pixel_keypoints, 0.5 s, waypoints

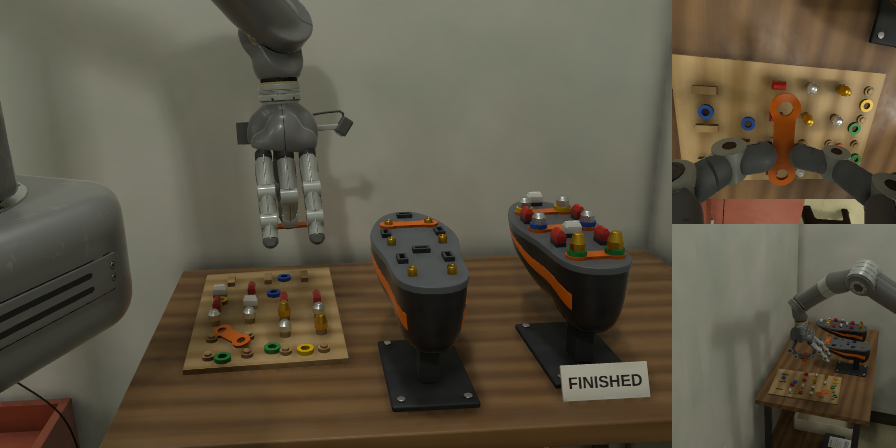R -69 0 983, 6 98 18, 13 17 -98, 11, tips 0 -19 158, 30 111 167, 0 15 161, -30 111 168. Base. Camera 427, -3 -95 -30

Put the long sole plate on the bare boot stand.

R514325395517461390518463399t500503499i500500500m500496498r500500500 B500500500
